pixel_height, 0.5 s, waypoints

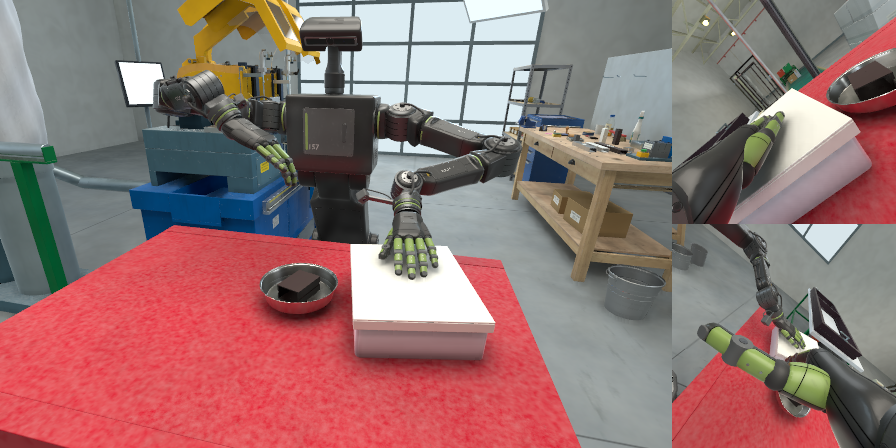R -152 201 780, 10 99 -3, 94 -10 -31, 81, tips 123 19 42, 22 110 123, 4 119 124, -14 116 119, -37 122 87. L 138 369 658, -3 93 -36, 9 36 93, 27, tips 55 -104 75, 28 -141 100, 5 -151 104, -17 -142 100, -40 -122 85. Camera 399, 1 36 93, 100 -1 0

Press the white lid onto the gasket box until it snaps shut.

R265180197500500500499t500500500i500501500m500500500r500500500l500501500 L407296021508496499485t500499500i498503503m500506506r500503505l500500500
